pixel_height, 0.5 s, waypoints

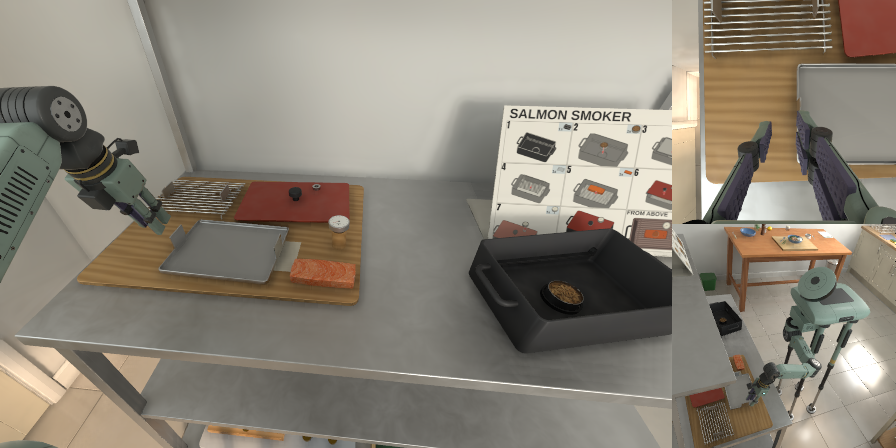R -368 357 470, 4 94 33, 99 0 -14, 28. Base. Head 6 38. Camera 457, 0 62 79, 100 0 0

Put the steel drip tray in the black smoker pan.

R169229061500501500499 B500500500
